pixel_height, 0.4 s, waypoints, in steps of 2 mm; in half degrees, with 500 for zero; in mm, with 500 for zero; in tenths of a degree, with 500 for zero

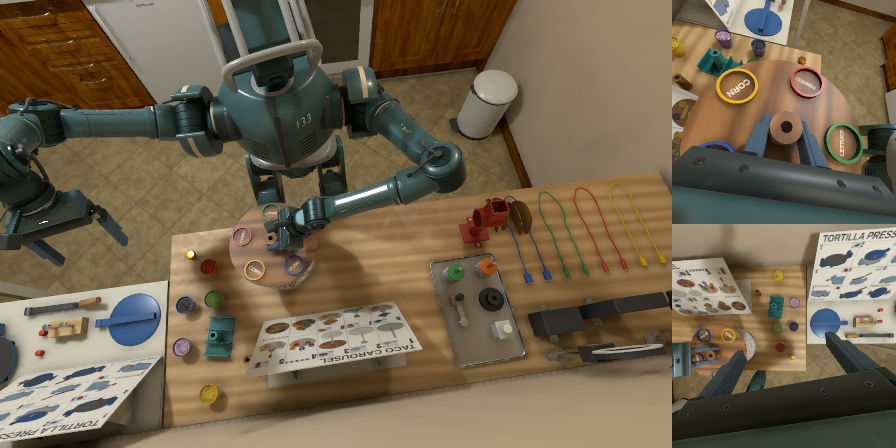R -484 614 192, 10 94 -32, -94 -1 -33, 110. L -200 896 301, -66 75 -6, -10 0 100, 36. Base. Camera 1920, -2 93 36, 100 2 0

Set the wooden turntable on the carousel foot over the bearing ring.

R089248653500499500500 L273243494500502500493 B500500500
